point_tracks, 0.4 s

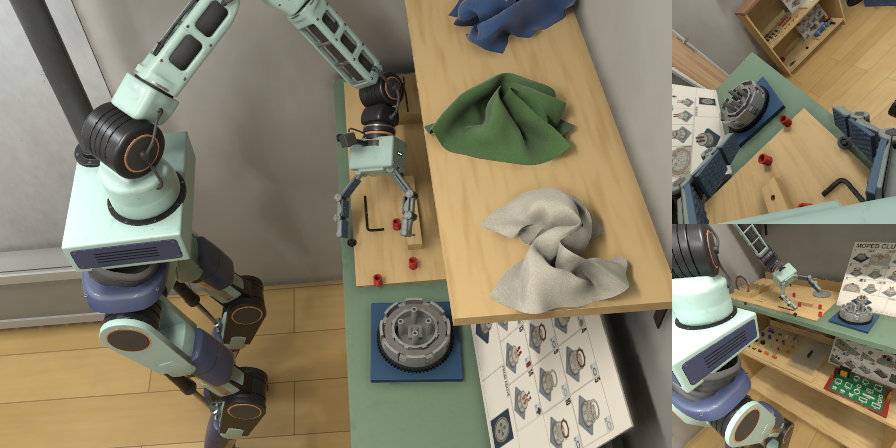R 71 19 1492, -6 99 -15, -84 3 54, 126. Base. Camera 2109, -9 -63 -77
0: (376.0, 171.1, 1.509)
1: (407.0, 232.3, 1.453)
2: (339.9, 233.8, 1.531)
base: (0.000, 0.000, 0.000)

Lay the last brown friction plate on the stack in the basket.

0: (358.2, 122.5, 1.569)
1: (387.3, 177.7, 1.506)
2: (335.1, 186.5, 1.612)
